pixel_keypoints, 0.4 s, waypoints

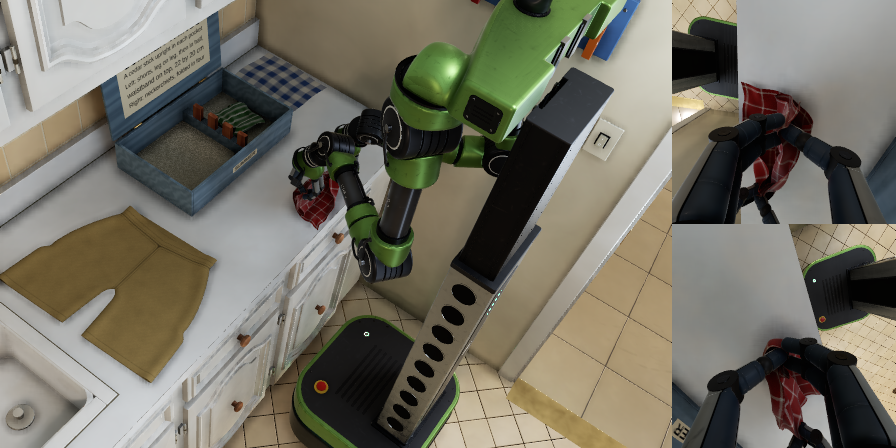R 12 -152 2039, -17 65 74, 64 64 -43, 0, tips 0 -5 142, 12 6 144, -12 6 145. L -85 -88 1957, -10 60 79, -85 -46 24, 0, tips 0 5 142, 12 -8 144, -12 -7 145. Base. Camera 1539, 15 -62 -77

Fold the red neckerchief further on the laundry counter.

R510373501500414502505423500t500514492i500487494m500488494 L471404501463445501470450501t500486493i500511495m500513494
